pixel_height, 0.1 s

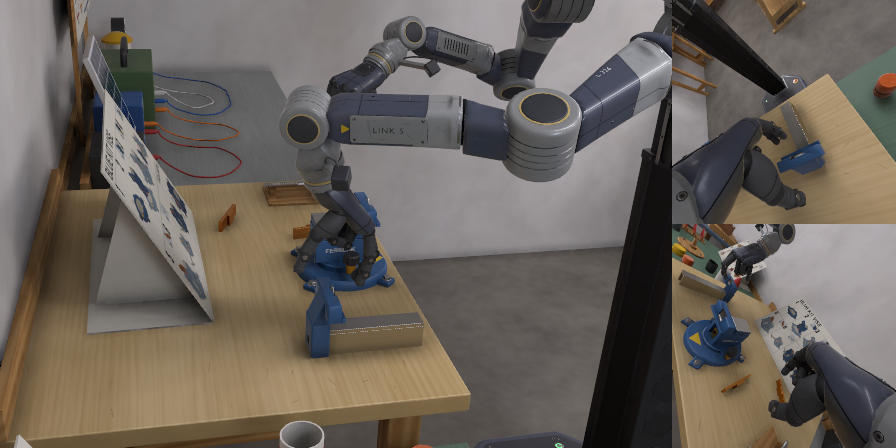R 35 501 1512, -31 94 -14, -57 -30 -77, 26, tips 15 18 124, 15 75 126, 6 44 74, -10 40 66, -22 39 60. L 15 560 1051, -32 95 -6, -88 -32 -34, 82, tips 15 2 125, 24 -96 126, 6 -95 126, -10 -41 66, -21 -39 60. Base. Camera 692, 2 42 91, 100 -4 0

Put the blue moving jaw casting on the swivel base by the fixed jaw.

R342130191500500500501t499500500i500500500m500500500r500500500l500500500 L328272130496509501501t500500500i500500500m500500500l500500500 B500500500
